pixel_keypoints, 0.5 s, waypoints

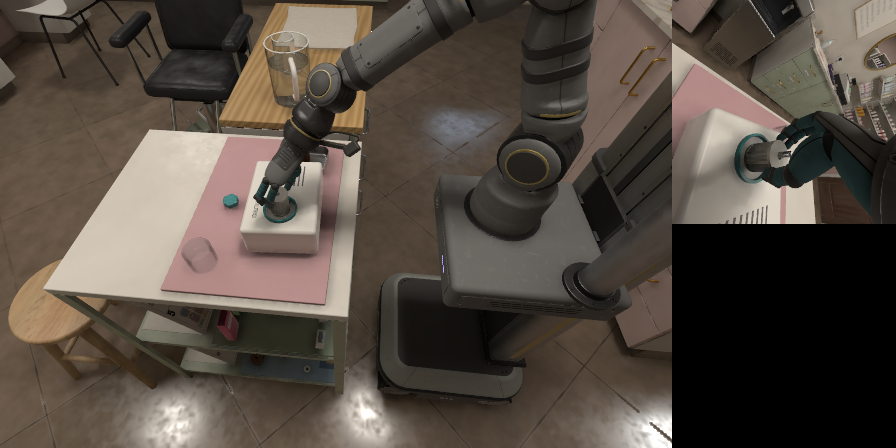R -109 -57 639, -23 42 88, -64 62 -47, 38, tips 12 15 105, 20 65 105, 5 66 106. Base. Camera 619, -1 -60 -80

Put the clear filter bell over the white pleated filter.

R398397403421432437377475412t500481500i500517500m500518500 B500500500
